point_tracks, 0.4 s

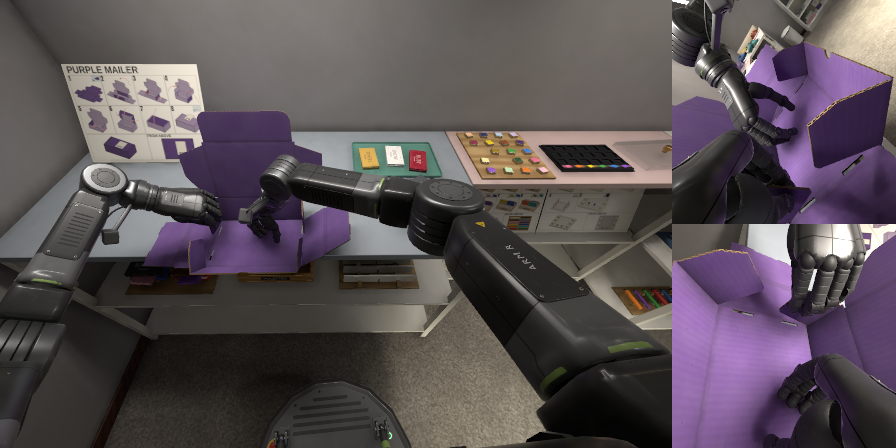R -178 32 671, 12 72 68, -86 -26 44, 37, tips 15 22 125, 21 75 125, 4 73 125, -13 73 122, -27 75 109. L -326 1 660, 15 38 91, -99 11 12, 0, tips 10 -40 124, 18 -52 125, 3 -53 125, -12 -55 121, -36 -56 110. Base. Head -5 47. Camera 1341, 1 -64 -77
0: (252.2, 199.4, 0.589)
1: (276.0, 238.1, 0.658)
2: (260.0, 232.0, 0.683)
3: (0.015, 0.022, 0.125)
4: (0.021, 0.075, 0.125)
5: (0.004, 0.073, 0.125)
6: (-0.013, 0.073, 0.122)
7: (-0.027, 0.075, 0.109)
10: (176.8, 202.5, 0.550)
11: (206.5, 223.6, 0.661)
12: (213.6, 222.8, 0.659)
13: (0.010, -0.040, 0.124)
14: (0.018, -0.052, 0.125)
15: (0.003, -0.053, 0.125)
16: (-0.012, -0.055, 0.121)
17: (-0.036, -0.056, 0.110)
base: (0.000, 0.000, 0.000)
head: (-0.082, 0.813)

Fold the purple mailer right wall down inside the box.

0: (252.4, 199.1, 0.591)
1: (277.4, 238.2, 0.657)
2: (261.1, 232.4, 0.684)
4: (0.021, 0.073, 0.125)
5: (0.004, 0.075, 0.126)
7: (-0.027, 0.074, 0.109)
10: (182.4, 212.7, 0.584)
11: (210.5, 233.8, 0.692)
12: (216.9, 233.9, 0.688)
13: (0.017, -0.065, 0.113)
14: (0.019, -0.036, 0.118)
15: (0.004, -0.047, 0.122)
16: (-0.012, -0.052, 0.120)
17: (-0.033, -0.053, 0.110)
base: (0.000, 0.000, 0.001)
